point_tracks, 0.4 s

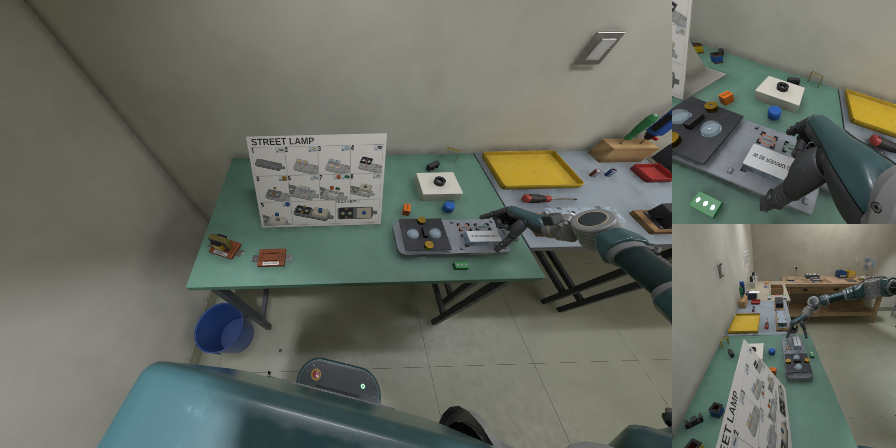R 475 23 689, -41 51 76, -1 -83 55, 70, tips 15 -12 123, 16 103 124, 6 44 79, -10 40 66, -21 39 60. Base. Camera 1511, 0 -57 -82
0: (531.4, 208.6, 0.598)
1: (495.5, 243.3, 0.664)
2: (483.9, 218.3, 0.714)
3: (0.015, -0.012, 0.123)
4: (0.016, 0.103, 0.124)
5: (0.006, 0.044, 0.079)
6: (-0.010, 0.040, 0.066)
7: (-0.021, 0.039, 0.060)
base: (0.000, 0.000, 0.000)

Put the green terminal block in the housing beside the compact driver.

0: (532.7, 208.9, 0.591)
1: (495.4, 242.1, 0.660)
2: (485.3, 220.3, 0.704)
3: (0.015, 0.000, 0.125)
4: (0.016, 0.096, 0.126)
5: (0.006, 0.043, 0.075)
